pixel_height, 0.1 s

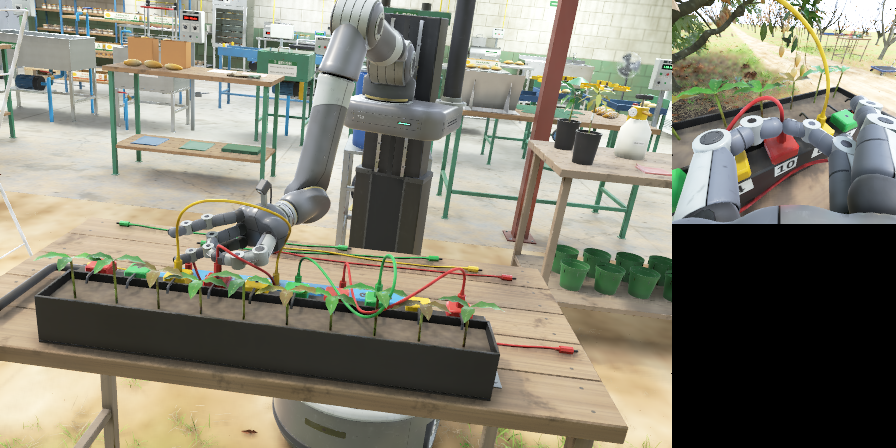R -180 435 966, -54 19 -82, -83 0 55, 0, tips 0 -14 159, 30 95 176, 0 7 162, -30 94 177. Base. Camera 572, 3 34 94, 100 -9 0

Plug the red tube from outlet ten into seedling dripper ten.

R218267114502500499500t500510494i500500500m500484489r500500500
